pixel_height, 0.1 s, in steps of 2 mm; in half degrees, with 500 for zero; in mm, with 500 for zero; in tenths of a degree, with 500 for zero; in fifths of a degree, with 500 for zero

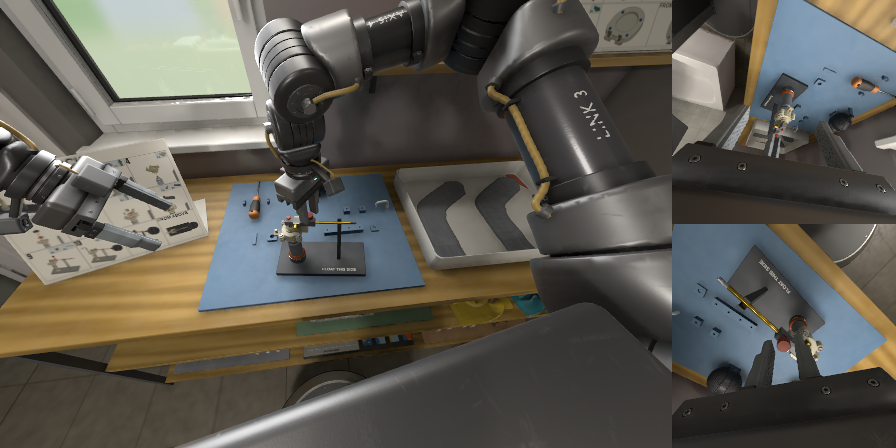R -60 367 344, 0 100 3, -54 3 -84, 26. L -317 300 259, 54 83 16, -28 0 96, 87. Base. Head -16 50. Camera 1400, 0 76 65, 100 0 0

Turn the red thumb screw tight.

R308212517500488500500 B500500500
